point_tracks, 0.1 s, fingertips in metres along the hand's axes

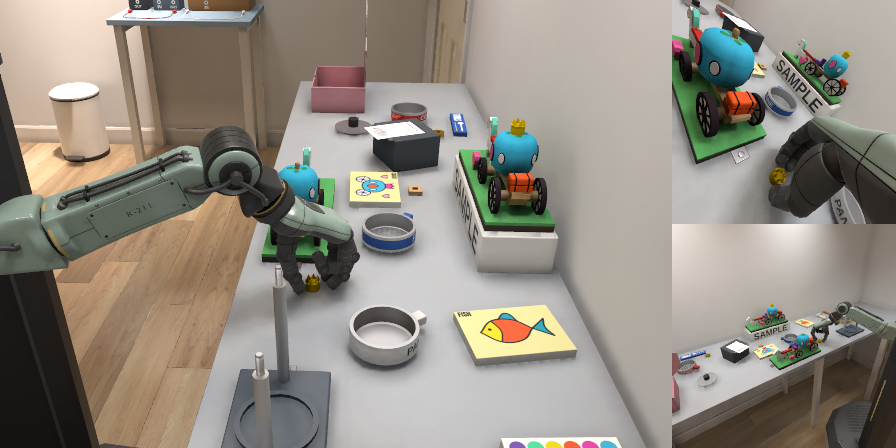R -33 85 945, -1 87 49, 89 -22 39, 32, tips 19 30 149, 30 81 151, 8 82 150, -13 48 79. Base. Camera 558, 0 -87 -49
0: (313.0, 209.7, 0.886)
1: (298.4, 282.5, 0.935)
2: (329.1, 274.0, 0.955)
3 thumb: (0.019, 0.030, 0.149)
4 index: (0.030, 0.081, 0.151)
5 middle: (0.008, 0.082, 0.150)
6 ring: (-0.013, 0.048, 0.079)
base: (0.000, 0.000, 0.000)

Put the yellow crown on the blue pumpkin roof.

0: (311.7, 209.8, 0.886)
1: (297.0, 282.5, 0.935)
2: (327.9, 274.0, 0.955)
5 middle: (0.008, 0.081, 0.150)
base: (0.000, 0.000, -0.001)
